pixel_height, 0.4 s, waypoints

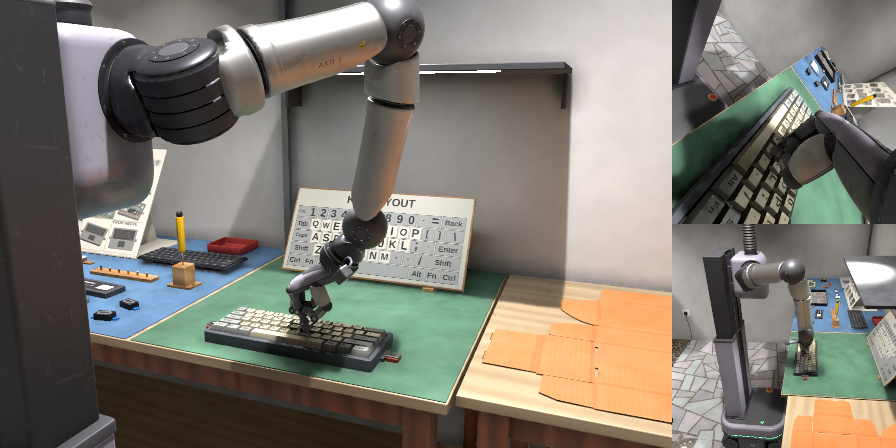R -51 383 912, 0 100 0, -92 0 40, 0, tips 18 36 68, 15 37 104, 5 37 63, -8 34 55. Base. Camera 421, 0 22 97, 100 1 0

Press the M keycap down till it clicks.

R322320047500500500500t501501501i499506502m500500500r500500500 B500500500
